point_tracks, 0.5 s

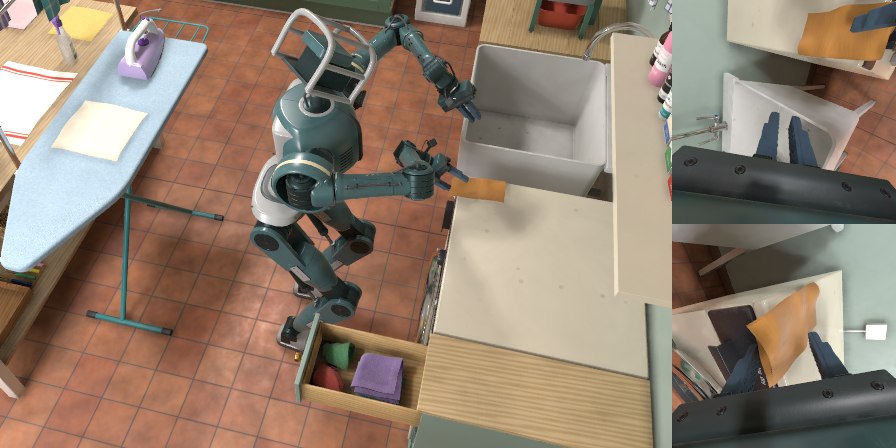R 393 -129 2124, 84 46 28, 49 -45 -75, 60. L 437 -338 2076, 67 60 45, -70 28 66, 14. Base. Camera 2458, 0 -61 -79
0: (427.0, 164.9, 2.091)
1: (449.3, 189.0, 2.154)
2: (464.8, 176.8, 2.094)
10: (451.2, 89.8, 2.022)
11: (469.1, 118.0, 2.087)
12: (478.0, 113.8, 2.065)
base: (0.000, 0.000, 0.000)

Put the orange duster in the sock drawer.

0: (428.7, 162.5, 2.081)
1: (451.0, 186.7, 2.144)
2: (466.7, 174.4, 2.084)
